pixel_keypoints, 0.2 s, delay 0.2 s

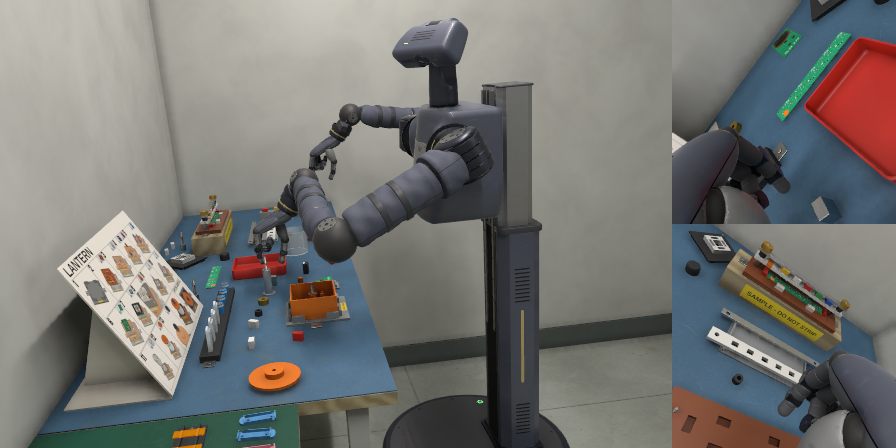R -42 -158 1991, 9 96 26, -99 6 11, 20, tips 15 23 124, 15 72 125, 6 44 74, -10 40 66, -21 39 59. L -168 91 1560, 7 99 13, 99 -5 -15, 20, tips 15 -22 125, 15 -71 126, 6 -44 74, -10 -40 66, -21 -39 60. Base. Camera 555, -9 -96 -26

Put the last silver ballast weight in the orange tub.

R483375500492427500482429500t500500500i500499500m500500500r500500500l500500500 L432505510445571510427572510t500500500i500500500m500500500r500500500l500500500 B500500500
